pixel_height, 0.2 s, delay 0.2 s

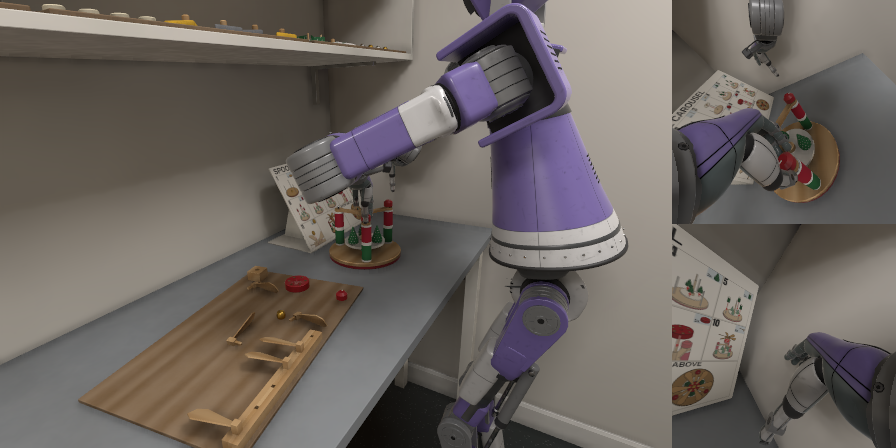R 184 329 1429, -5 91 42, -12 -42 90, 96, tips 15 -12 123, 21 106 124, 4 106 125, -13 107 122. L 71 344 1044, 2 100 1, -15 1 -99, 30, tips 15 -25 125, 24 -69 125, 6 -70 125, -10 -40 66. Base. Camera 501, -1 33 94, 100 4 0

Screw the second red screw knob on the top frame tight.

R388178172t500500500i500500500r500500500 L365215156498416499499t500500500i500500500m500500500r500500500 B500500500
